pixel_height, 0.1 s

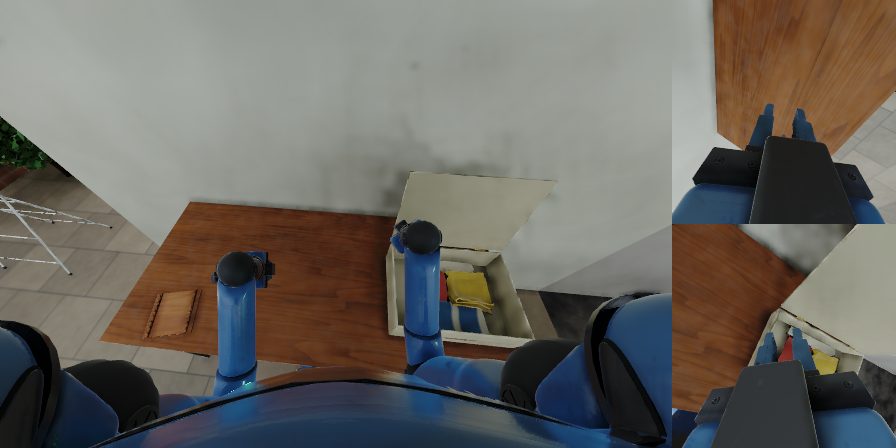R 209 591 393, 10 82 57, 80 -40 45, 25. L -214 641 297, -2 91 40, 4 41 -91, 30. Base. Camera 948, 0 80 60, 100 0 0

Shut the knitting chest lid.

R404234362504516506500 L266270307 B500500500
